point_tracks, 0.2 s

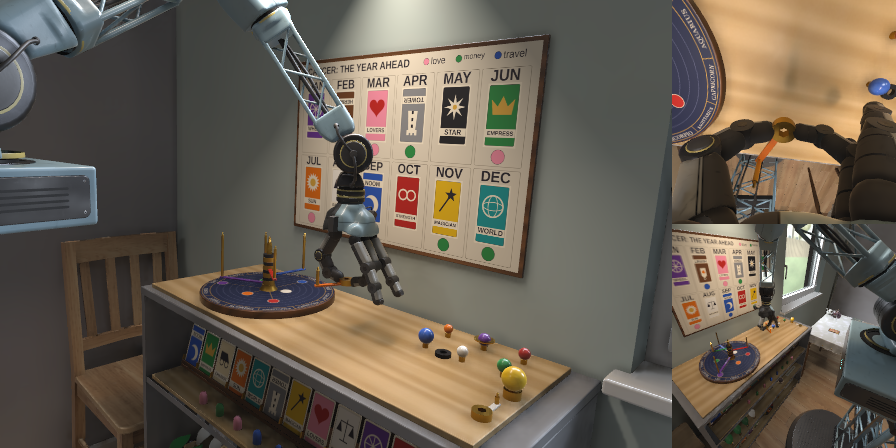R 24 128 1074, -4 99 16, 79 13 -60, 22, tips 0 -24 157, 30 109 170, 0 21 159, -30 99 175. Camera 1301, 5 -99 -16
0: (348.3, 227.4, 1.055)
1: (338.2, 280.3, 1.087)
2: (353.9, 284.2, 1.062)
3: (0.000, -0.024, 0.157)
4: (0.030, 0.109, 0.170)
5: (0.000, 0.021, 0.159)
6: (-0.030, 0.099, 0.175)

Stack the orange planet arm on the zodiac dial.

0: (331.5, 214.8, 1.095)
1: (324.1, 266.9, 1.121)
2: (334.3, 269.0, 1.106)
3: (0.000, -0.007, 0.148)
4: (0.030, 0.108, 0.170)
5: (0.000, -0.006, 0.143)
